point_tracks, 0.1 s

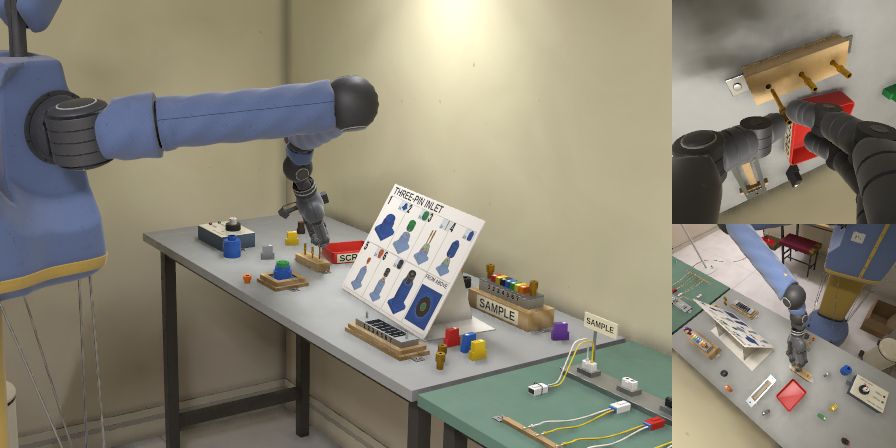R -38 44 2932, 23 72 66, -29 -60 75, 6, tips 0 -8 175, 15 11 175, -15 30 178. Camera 859, 1 -97 -25
0: (310.3, 207.0, 2.853)
1: (322.3, 242.2, 2.923)
2: (319.6, 236.3, 2.942)
3: (0.000, -0.008, 0.175)
4: (0.015, 0.011, 0.175)
5: (-0.015, 0.030, 0.178)

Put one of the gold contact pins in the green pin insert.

0: (302.6, 199.2, 2.820)
1: (314.8, 234.4, 2.892)
2: (312.8, 229.9, 2.907)
3: (0.000, -0.001, 0.172)
4: (0.015, 0.003, 0.172)
